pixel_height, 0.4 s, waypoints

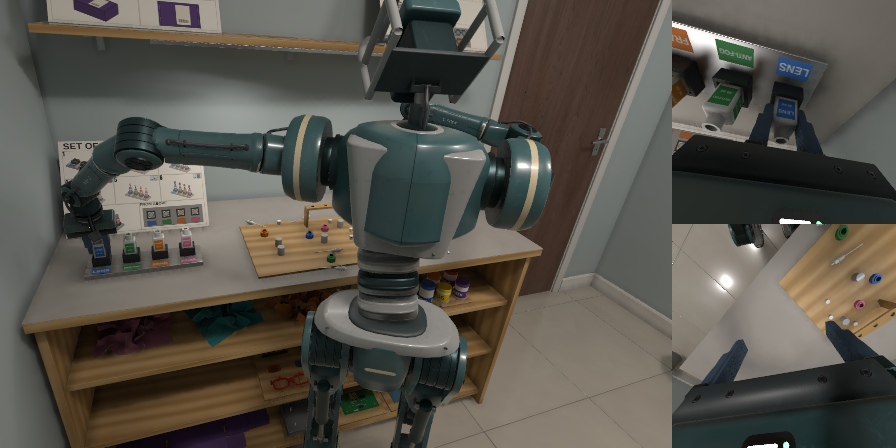R 229 407 1162, 0 100 0, -99 0 17, 110. L -598 600 963, -12 94 32, -93 1 -38, 30. Base. Camera 663, 3 44 90, 100 -8 0

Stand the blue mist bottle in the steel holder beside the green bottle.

R400177256 L099247062500501500513 B500500500
